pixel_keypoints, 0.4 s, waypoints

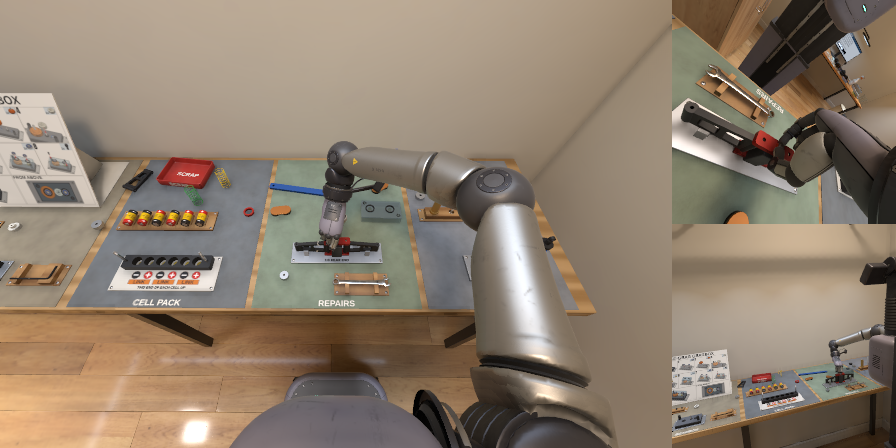R -1 42 639, 0 56 83, -29 79 -53, 0, tips 15 29 90, 16 46 92, 5 37 54, -8 35 48. Base. Head 0 56. Camera 620, 0 -56 -83

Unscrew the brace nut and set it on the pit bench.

R499480499498522494501527503t500504498i501494497m500501499r500500500 B500500500 E500499
